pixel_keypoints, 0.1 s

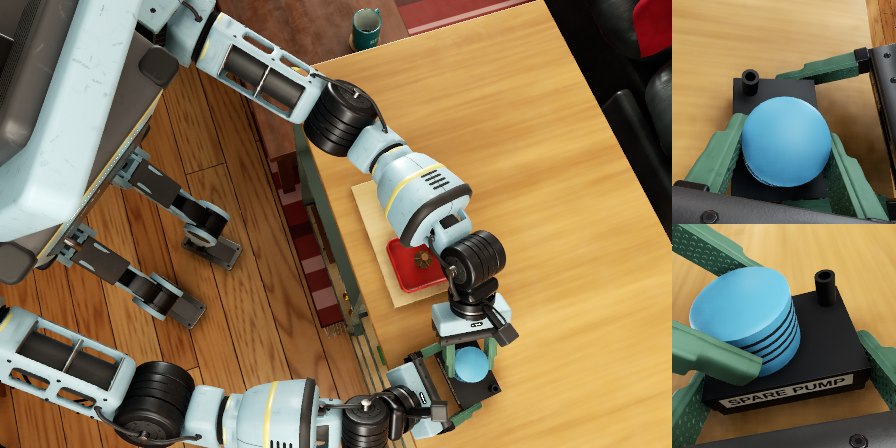R 207 257 921, 79 -20 58, 40 89 -23, 100. L 218 229 890, 10 85 51, -98 17 -8, 54. Camera 972, 2 -28 -96

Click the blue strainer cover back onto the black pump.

R570766500604671501637780499 L633622498606714498657700499
